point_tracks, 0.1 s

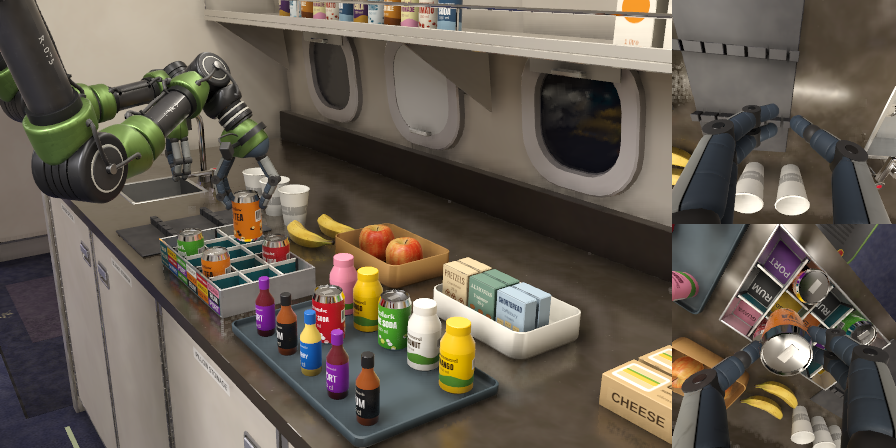R -166 -44 1370, 1 95 33, -97 -7 21, 45, tips 0 -30 144, 12 32 147, -12 31 146. L -382 -124 1768, 1 95 32, -52 -27 81, 12, tips 0 15 145, 12 -14 147, -12 -14 146. Base. Camera 579, -1 -95 -32
0: (243.4, 136.7, 1.331)
1: (262.8, 200.7, 1.364)
2: (230.1, 198.6, 1.377)
3: (0.000, -0.030, 0.144)
4: (0.012, 0.032, 0.147)
5: (-0.012, 0.031, 0.146)
10: (172.8, 122.7, 1.729)
11: (174.6, 170.5, 1.781)
12: (179.2, 173.3, 1.755)
13: (0.000, 0.015, 0.145)
14: (0.012, -0.014, 0.147)
15: (-0.012, -0.014, 0.146)
base: (0.000, 0.000, 0.000)

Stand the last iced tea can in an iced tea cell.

0: (229.9, 132.1, 1.370)
1: (244.8, 194.2, 1.405)
2: (220.4, 192.4, 1.416)
3: (0.000, -0.005, 0.136)
4: (0.012, 0.011, 0.141)
5: (-0.012, 0.012, 0.141)
10: (172.7, 122.8, 1.729)
11: (174.5, 170.5, 1.781)
12: (179.1, 173.4, 1.755)
14: (0.012, -0.014, 0.146)
